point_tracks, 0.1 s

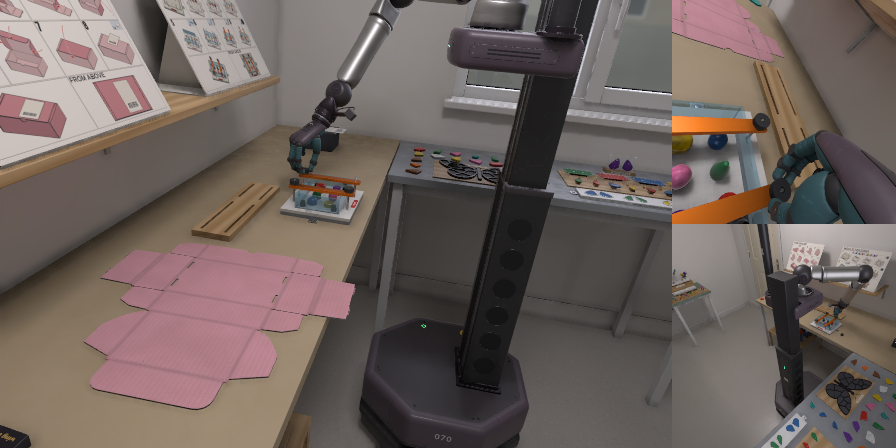R -90 -161 1361, -7 91 41, -82 19 -54, 19, tips 14 28 124, 24 60 124, 6 63 125, -10 41 62, -21 39 56. Base. Camera 1294, 7 -91 -42
0: (305.7, 126.7, 1.312)
1: (309.7, 166.9, 1.372)
2: (298.3, 168.5, 1.351)
3: (0.014, 0.028, 0.124)
4: (0.024, 0.060, 0.124)
5: (0.006, 0.063, 0.125)
6: (-0.010, 0.041, 0.062)
7: (-0.021, 0.039, 0.056)
base: (0.000, 0.000, 0.000)

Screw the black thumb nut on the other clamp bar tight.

0: (305.6, 126.2, 1.312)
1: (307.9, 167.5, 1.362)
2: (299.5, 167.0, 1.361)
3: (0.017, 0.046, 0.118)
4: (0.022, 0.053, 0.122)
5: (0.006, 0.053, 0.121)
6: (-0.010, 0.041, 0.059)
7: (-0.021, 0.039, 0.054)
